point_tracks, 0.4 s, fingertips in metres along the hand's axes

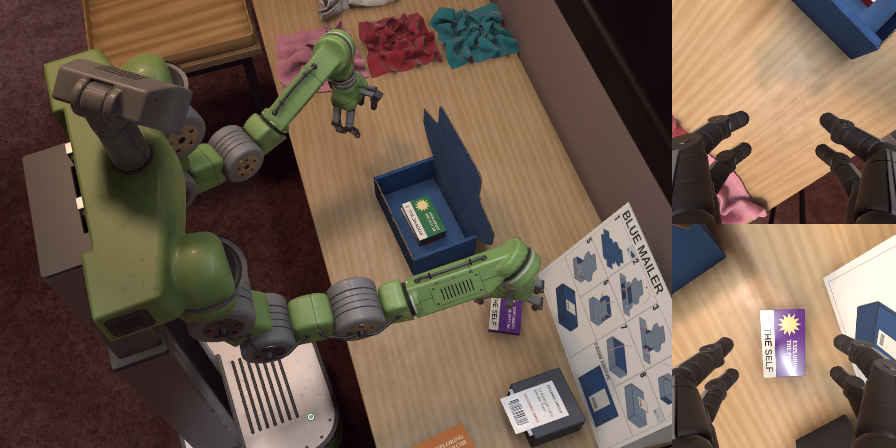R 372 154 1665, 16 32 93, 97 10 -20, 99, tips 18 -58 147, 18 58 147, -18 58 146, -18 -58 147. L 55 -259 1875, 23 44 87, -48 83 -29, 69, tips 19 43 146, 18 -43 146, -18 -43 147, -18 43 147. Base. Camera 2398, -9 -50 -86
0: (510.3, 280.3, 1.553)
1: (479.6, 291.3, 1.677)
2: (536.1, 297.6, 1.653)
3 thumb: (0.018, -0.058, 0.147)
4 index: (0.018, 0.058, 0.147)
5 middle: (-0.018, 0.058, 0.146)
6 ring: (-0.018, -0.058, 0.147)
10: (346.8, 86.8, 1.771)
11: (348.8, 130.7, 1.862)
12: (366.3, 101.8, 1.888)
13 thumb: (0.019, 0.043, 0.146)
14 index: (0.018, -0.043, 0.146)
15 middle: (-0.018, -0.043, 0.147)
16 ring: (-0.018, 0.043, 0.147)
base: (0.000, 0.000, 0.000)

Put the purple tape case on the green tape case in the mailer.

0: (510.6, 279.2, 1.555)
1: (480.0, 290.3, 1.679)
2: (536.4, 296.5, 1.655)
3 thumb: (0.018, -0.057, 0.147)
6 ring: (-0.018, -0.058, 0.146)
10: (347.2, 86.8, 1.772)
11: (349.1, 130.9, 1.863)
12: (366.7, 101.8, 1.889)
